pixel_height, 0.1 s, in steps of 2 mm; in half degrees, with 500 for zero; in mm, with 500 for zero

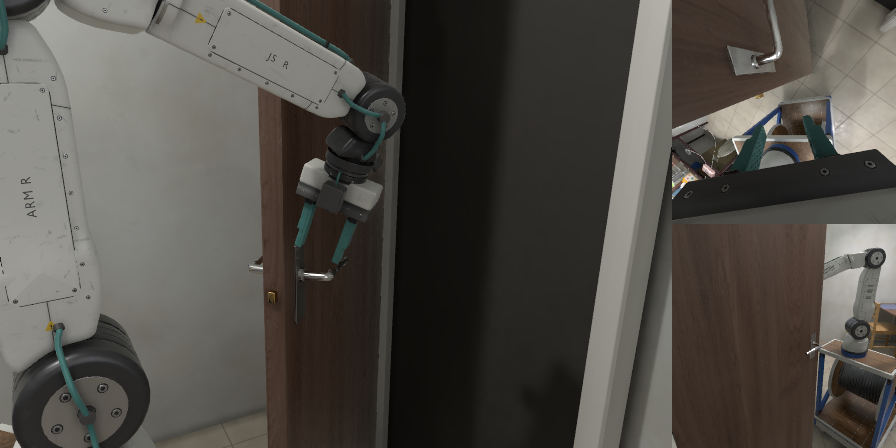R -22 227 740, -30 94 17, 91 33 -26, 52. Camera 1337, 0 25 97, 100 -1 0

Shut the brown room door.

R333248546505501516500
